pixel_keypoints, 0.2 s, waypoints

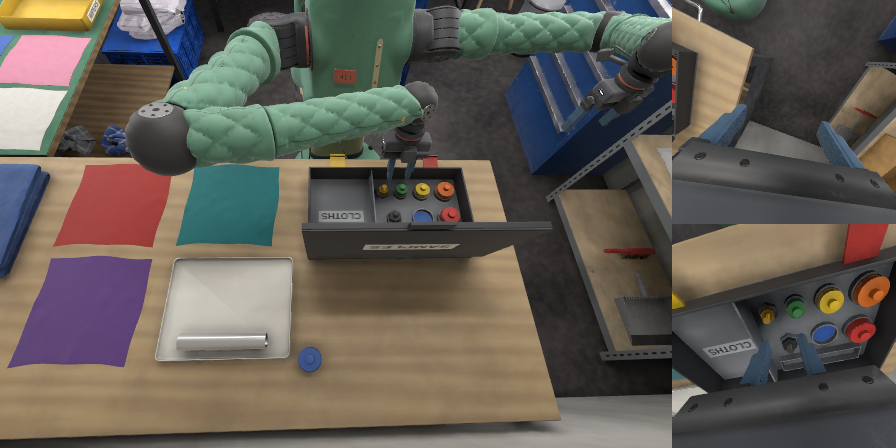R 169 -133 854, -3 62 78, 100 -1 5, 37. L 633 -255 801, -5 42 91, 97 -18 13, 100. Base. Camera 825, 4 -42 -91

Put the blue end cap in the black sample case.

R551375482533430486554430487 L789290498768343499727353499 B500500500
